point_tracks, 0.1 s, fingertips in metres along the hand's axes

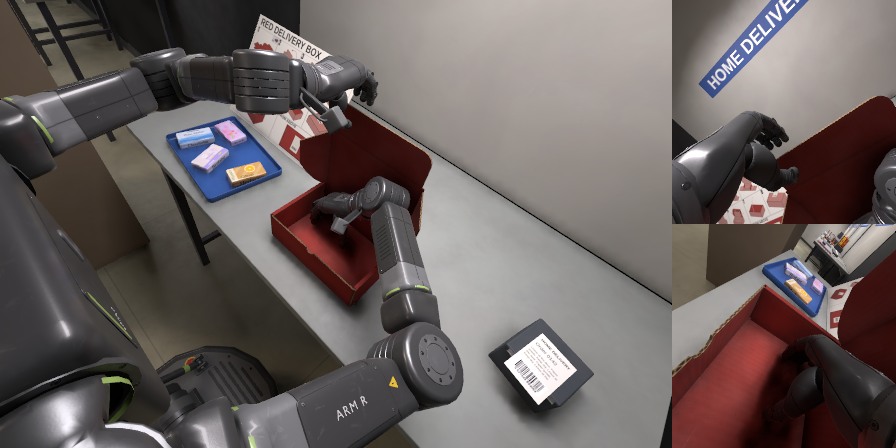R -19 17 779, -16 63 76, -69 -62 37, 83, tips 16 -3 125, 21 93 126, 4 96 125, -12 96 121, -28 97 106. L 39 -206 574, 28 22 93, -64 77 1, 42, tips 15 -18 124, 21 -75 125, 4 -75 125, -12 -76 121, -28 -78 109. Base. Camera 635, 11 -62 -78
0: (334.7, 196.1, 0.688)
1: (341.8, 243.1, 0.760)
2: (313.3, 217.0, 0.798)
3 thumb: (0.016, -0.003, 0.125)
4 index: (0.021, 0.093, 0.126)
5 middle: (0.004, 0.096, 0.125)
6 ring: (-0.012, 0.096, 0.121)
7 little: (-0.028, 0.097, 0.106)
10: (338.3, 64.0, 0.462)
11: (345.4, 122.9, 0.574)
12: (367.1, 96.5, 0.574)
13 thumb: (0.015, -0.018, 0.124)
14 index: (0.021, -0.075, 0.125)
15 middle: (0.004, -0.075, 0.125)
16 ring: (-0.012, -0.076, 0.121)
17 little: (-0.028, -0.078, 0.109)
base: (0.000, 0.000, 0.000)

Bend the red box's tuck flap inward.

0: (333.8, 198.3, 0.695)
1: (338.8, 243.1, 0.768)
2: (315.3, 221.8, 0.801)
3 thumb: (0.015, 0.005, 0.126)
4 index: (0.021, 0.091, 0.127)
5 middle: (0.004, 0.094, 0.126)
6 ring: (-0.012, 0.097, 0.121)
10: (334.5, 79.6, 0.479)
11: (342.3, 133.9, 0.591)
12: (363.4, 108.1, 0.590)
15 middle: (0.004, -0.076, 0.125)
